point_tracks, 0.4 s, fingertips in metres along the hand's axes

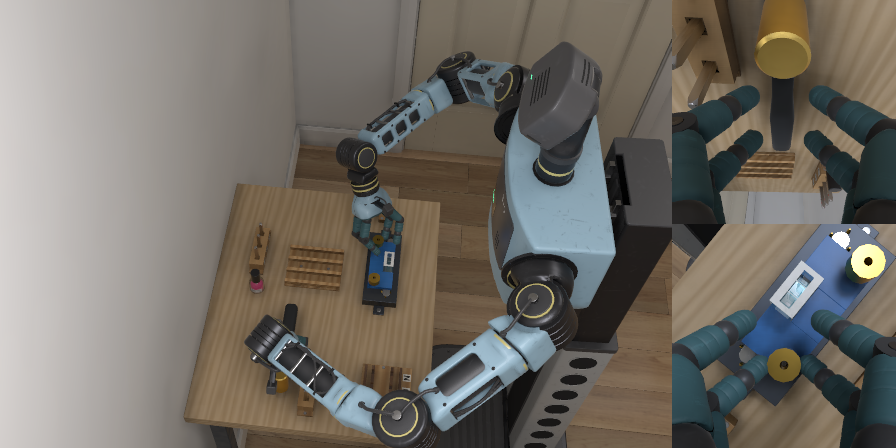R 102 39 1845, 27 84 48, -84 45 -31, 36, tips 19 -26 131, 19 26 131, -19 18 130, -19 -18 130. L -111 258 1681, 3 24 97, -100 -7 5, 32, tips 19 24 131, 19 -24 131, -19 -24 131, -19 24 131. Base. Camera 1606, 0 -57 -82
0: (367.4, 194.7, 1.788)
1: (391.1, 235.0, 1.854)
2: (370.5, 246.3, 1.836)
3 thumb: (0.019, -0.026, 0.131)
4 index: (0.019, 0.026, 0.131)
5 middle: (-0.019, 0.018, 0.130)
6 ring: (-0.019, -0.018, 0.130)
10: (274.0, 344.1, 1.564)
11: (267.5, 349.0, 1.682)
12: (293.1, 351.0, 1.679)
13 thumb: (0.019, 0.024, 0.131)
14 index: (0.019, -0.024, 0.131)
15 middle: (-0.019, -0.024, 0.131)
16 ring: (-0.019, 0.024, 0.131)
base: (0.000, 0.000, 0.000)

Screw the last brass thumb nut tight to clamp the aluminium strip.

0: (373.9, 192.2, 1.791)
1: (391.0, 238.7, 1.847)
2: (366.7, 243.4, 1.840)
5 middle: (-0.019, 0.004, 0.124)
6 ring: (-0.019, -0.004, 0.124)
10: (274.1, 343.9, 1.564)
11: (267.4, 348.8, 1.682)
12: (293.2, 350.9, 1.679)
13 thumb: (0.019, 0.025, 0.131)
